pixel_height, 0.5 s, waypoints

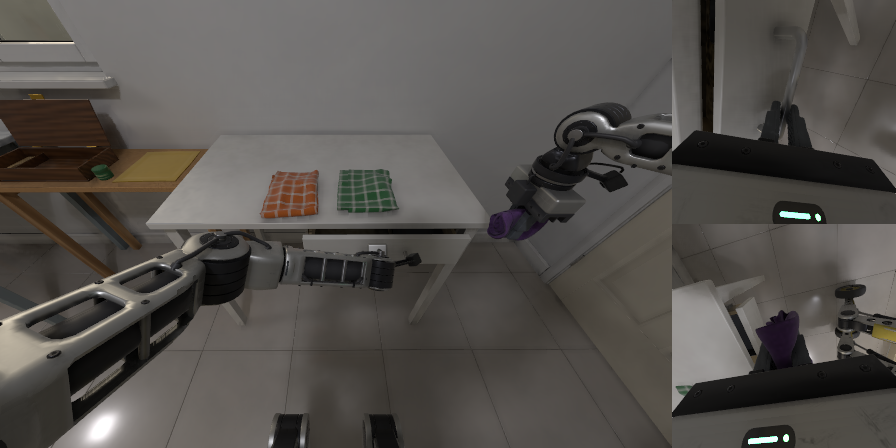R 366 338 325, 0 100 0, 0 0 -100, 17. L 121 540 385, 17 74 65, 1 66 -76, 12. Base. Head 0 45. Camera 591, 0 71 71, 100 0 0

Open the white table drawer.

R509228253500500500496 L382301047475501501488 B500500500 E500499
